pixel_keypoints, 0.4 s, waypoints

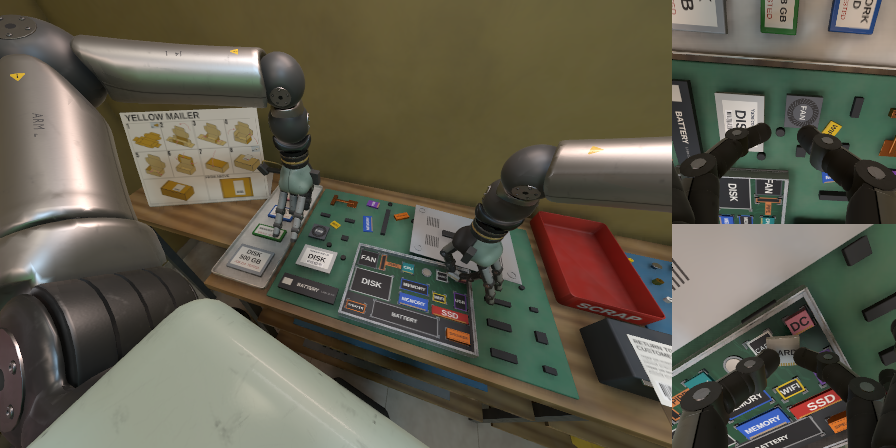R 301 116 554, 2 68 74, 71 51 -49, 10, tips 0 -13 144, 23 87 140, 0 15 146, -23 87 141. L -88 -36 596, 0 67 74, 32 -70 64, 21, tips 0 20 145, 23 -102 130, 0 -18 146, -23 -102 130. Base. Head 30 48. Camera 551, 0 -67 -74

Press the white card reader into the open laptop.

R634519511608562502617566521t500503500i500500500m500495499r500500500 L461422500468473496464485504t500500500i500498499m500500500r500498499 B500500500
